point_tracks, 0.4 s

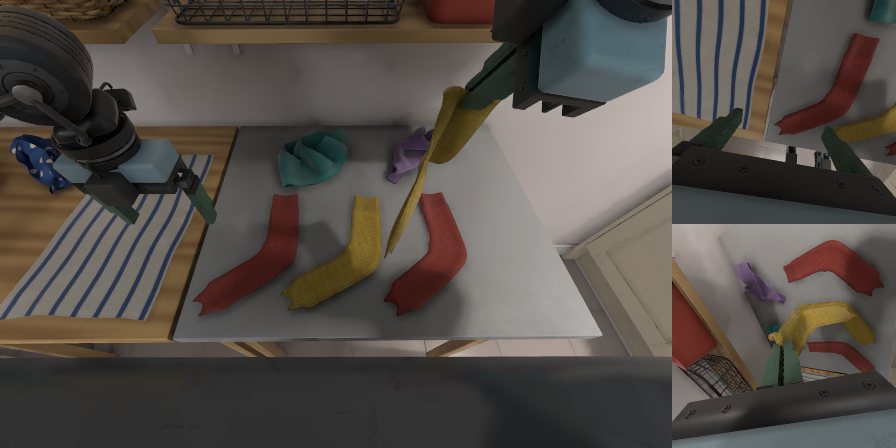R 140 -128 252, -9 3 100, -10 99 -4, 3. L -250 -14 390, 0 56 83, 100 0 0, 110. Base. Head 0 56. Camera 467, 0 -56 -83
0: (630.8, -35.7, 0.132)
1: (480.6, 79.2, 0.252)
2: (478.6, 102.6, 0.251)
10: (110.9, 150.6, 0.290)
11: (211.6, 213.6, 0.390)
12: (125.0, 213.9, 0.390)
base: (0.000, 0.000, 0.000)
head: (-0.002, 0.975)

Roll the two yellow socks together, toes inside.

0: (555.8, -7.2, 0.150)
1: (439.5, 101.1, 0.269)
2: (437.0, 118.4, 0.265)
10: (110.8, 150.3, 0.290)
11: (211.6, 213.4, 0.390)
12: (125.0, 213.7, 0.390)
head: (-0.003, 0.972)
